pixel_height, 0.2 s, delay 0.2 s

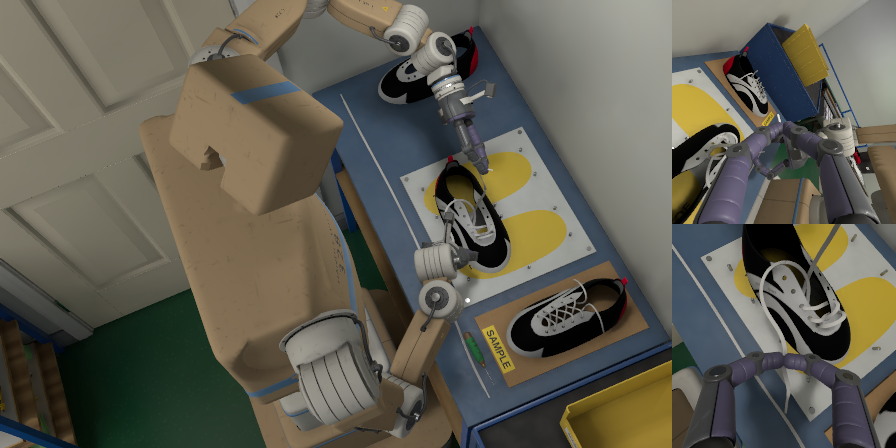R 46 1594 657, 16 87 47, 96 -3 -26, 0, tips 0 -7 130, 0 6 130. L 106 1402 747, 34 36 -87, -35 -81 -48, 0, tips 0 5 147, 0 -6 148. Base. Camera 1660, -11 90 41, 99 12 0

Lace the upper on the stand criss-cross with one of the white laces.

R483239144563540508500t500505497i500493497 L481165258500500500500t500487494i500519491 B500500500
